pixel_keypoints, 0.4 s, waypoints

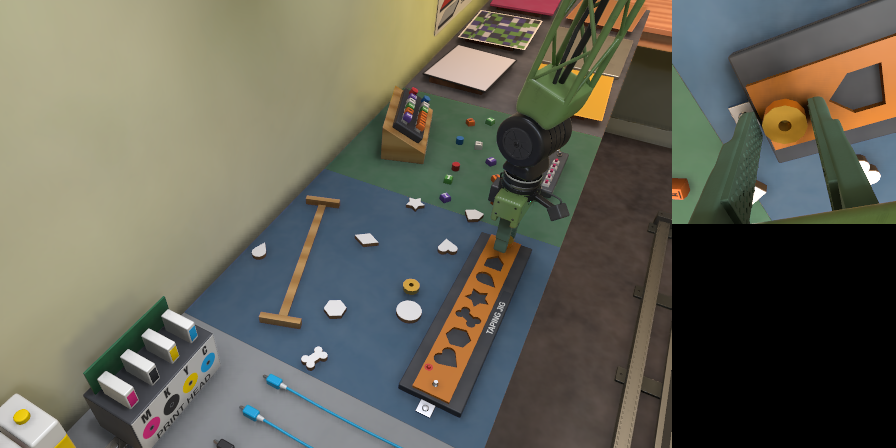R 318 36 1049, 1 75 67, -56 55 -61, 36. Base. Camera 753, -1 -74 -67

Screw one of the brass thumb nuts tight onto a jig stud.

R679453500665512503666542497 B500500500
